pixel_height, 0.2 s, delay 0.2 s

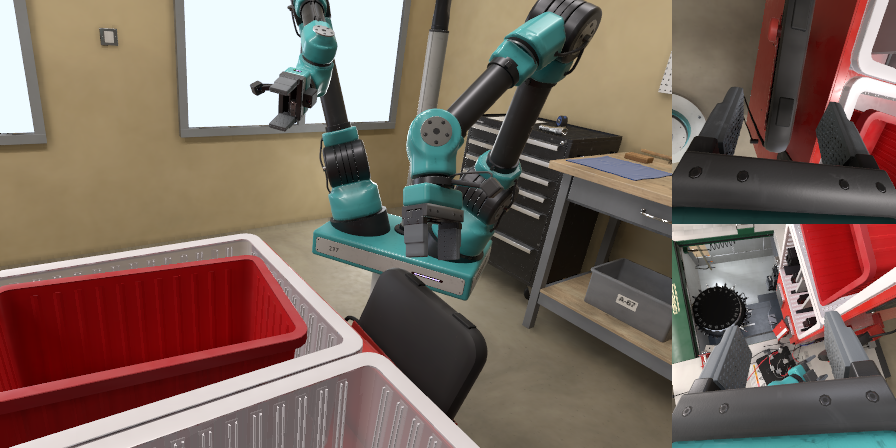R -103 162 998, -30 28 -91, -3 95 30, 70. L 184 321 693, 5 86 -50, -79 -28 -54, 70. Camera 618, 3 38 92, 100 -8 0

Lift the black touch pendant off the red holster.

R293109455523487533500 L432250297
